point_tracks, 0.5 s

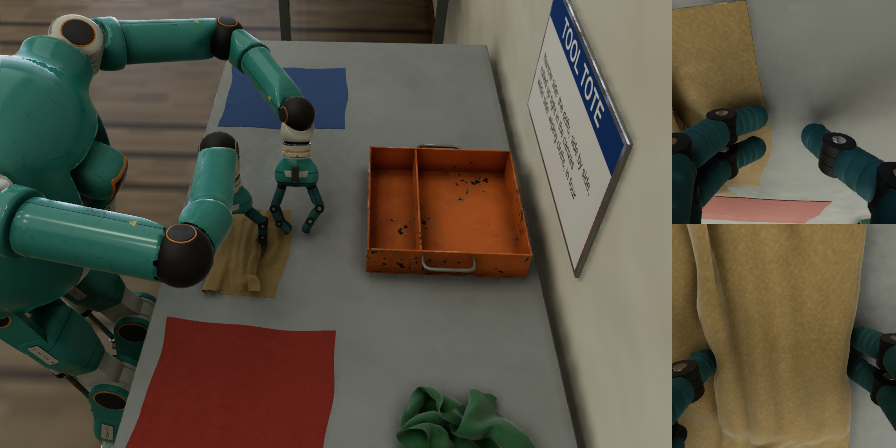R -206 31 1376, 4 70 71, -100 0 6, 86, tips 0 -53 146, 12 50 147, -12 49 147. L -84 3 1400, -2 97 26, 100 3 -3, 22, tips 0 20 145, 12 -19 147, -12 -19 147. Base. Camera 1022, 0 -70 -71
0: (227.5, 195.7, 1.291)
1: (261.5, 238.0, 1.373)
2: (211.1, 237.7, 1.379)
3: (0.000, -0.053, 0.146)
4: (0.012, 0.050, 0.147)
5: (-0.012, 0.049, 0.147)
10: (295.9, 168.7, 1.369)
11: (305.4, 224.9, 1.399)
12: (285.6, 224.3, 1.400)
13: (0.000, 0.020, 0.145)
14: (0.012, -0.019, 0.147)
15: (-0.012, -0.019, 0.147)
base: (0.000, 0.000, 0.000)

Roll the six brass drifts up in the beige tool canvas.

0: (224.2, 195.7, 1.291)
1: (248.3, 238.0, 1.375)
2: (217.8, 237.8, 1.378)
3: (0.000, -0.026, 0.143)
4: (0.012, 0.024, 0.144)
5: (-0.012, 0.024, 0.144)
10: (296.2, 170.2, 1.372)
11: (305.6, 226.2, 1.402)
12: (286.4, 225.7, 1.403)
13: (0.000, 0.021, 0.145)
14: (0.012, -0.018, 0.147)
